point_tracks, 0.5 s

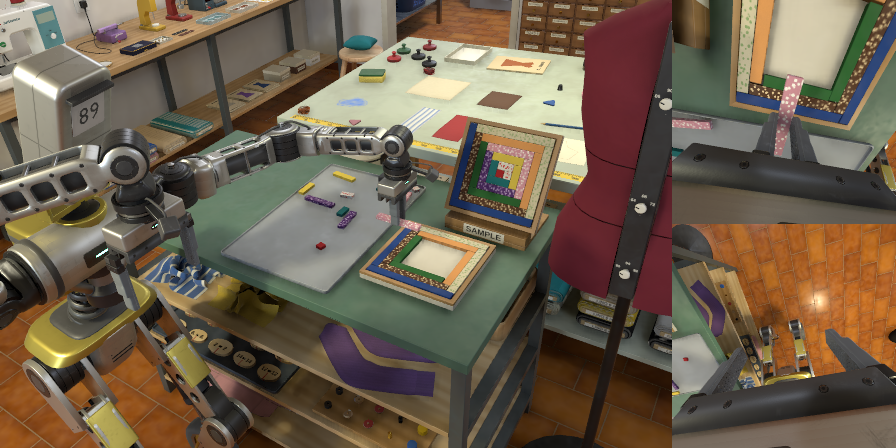R -262 83 911, 8 82 56, -57 50 -65, 110. L 154 -16 1484, 7 83 56, -56 49 -66, 18. Base. Camera 927, -8 -82 -56
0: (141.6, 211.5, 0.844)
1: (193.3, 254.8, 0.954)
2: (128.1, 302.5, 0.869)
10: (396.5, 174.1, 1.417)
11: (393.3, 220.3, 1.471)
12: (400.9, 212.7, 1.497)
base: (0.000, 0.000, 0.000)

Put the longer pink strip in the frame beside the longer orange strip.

0: (141.6, 211.6, 0.844)
1: (193.3, 254.8, 0.954)
2: (128.0, 302.5, 0.869)
10: (420.2, 176.3, 1.397)
11: (418.4, 221.1, 1.458)
12: (422.3, 216.9, 1.471)
